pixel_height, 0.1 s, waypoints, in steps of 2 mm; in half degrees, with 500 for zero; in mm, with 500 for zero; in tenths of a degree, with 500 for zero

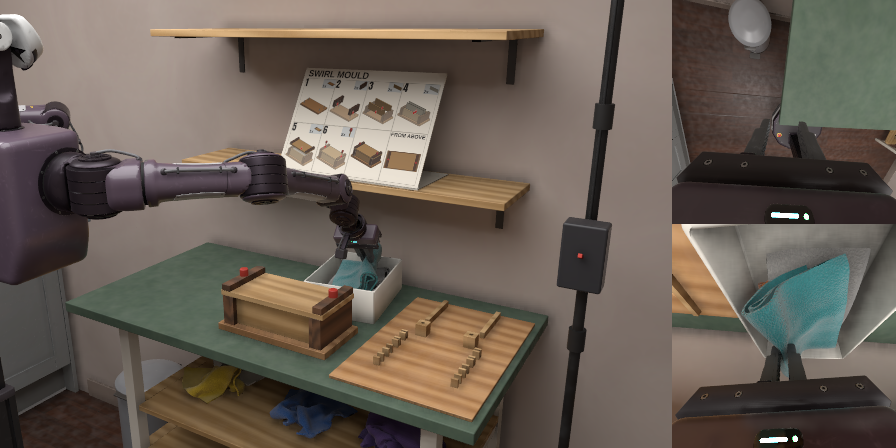R 81 597 1595, 30 79 53, -92 10 38, 10. L -714 518 1701, 12 99 -6, 87 -14 -47, 39. Base. Camera 1588, 0 30 95, 100 0 0

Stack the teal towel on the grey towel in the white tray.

R368262488497500501495 L079217535499500501500 B500501500
